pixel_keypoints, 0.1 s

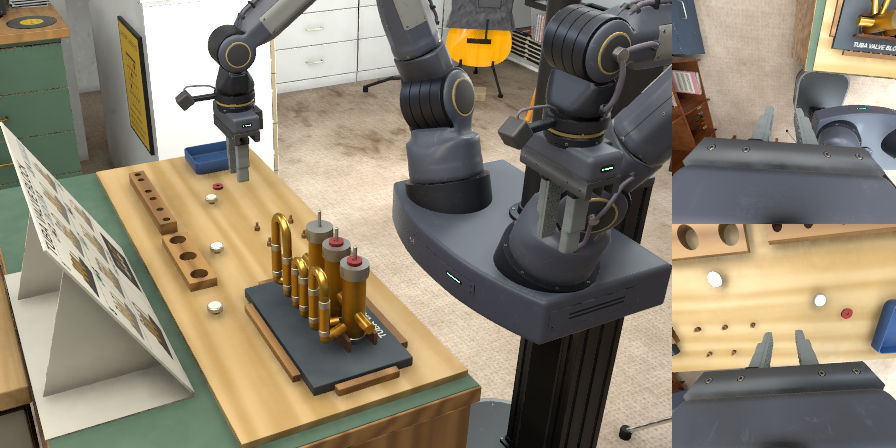R -175 -96 1460, -1 88 48, -44 -43 79, 32. L 256 11 935, 0 87 48, -44 -44 79, 29. Base. Camera 1583, 1 -88 -48

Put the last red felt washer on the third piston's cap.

R389326535398424534388409533 L734370500706499500733528500
